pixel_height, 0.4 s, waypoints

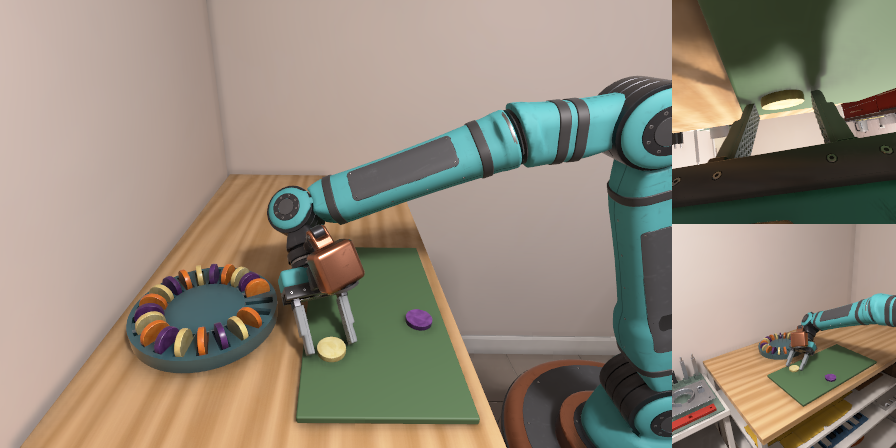R -4 427 442, 28 63 -72, 93 0 36, 58. Base. Camera 455, 1 45 89, 100 -1 0

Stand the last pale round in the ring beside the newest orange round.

R329340028500500500484 B500500500
